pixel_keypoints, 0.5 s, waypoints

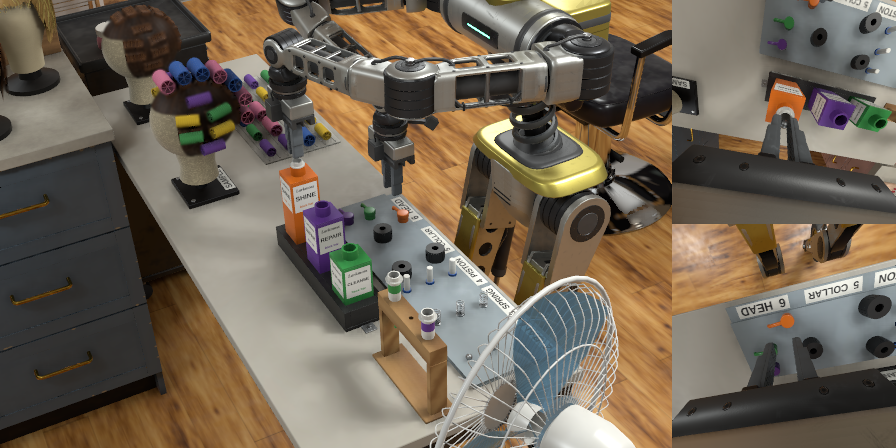R 116 -79 2044, 6 82 57, 43 49 -76, 25. L -77 -143 1907, 7 82 57, 43 49 -76, 10. Base. Camera 1979, -7 -82 -57

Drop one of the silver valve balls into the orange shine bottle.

R553365500550433500560448500 L454310501462397503457389500 B499500500
